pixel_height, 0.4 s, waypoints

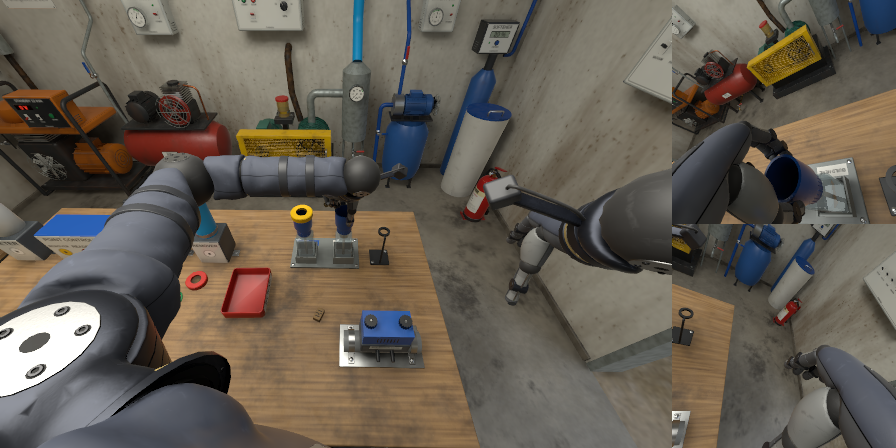R 271 321 222, 0 100 0, 47 0 88, 96, tips 15 -12 123, 21 106 124, 4 106 125, -13 107 122, -28 104 102. L 23 475 492, 0 100 0, 37 -1 -93, 44, tips 15 -16 124, 24 -76 125, 7 -76 125, -10 -43 56, -22 -42 51. Base. Camera 667, 0 72 69, 100 0 0

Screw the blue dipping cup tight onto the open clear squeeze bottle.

R514264347 L343214189500500500485t502479496i499511498m499510497r500501500l500500500 B500500500
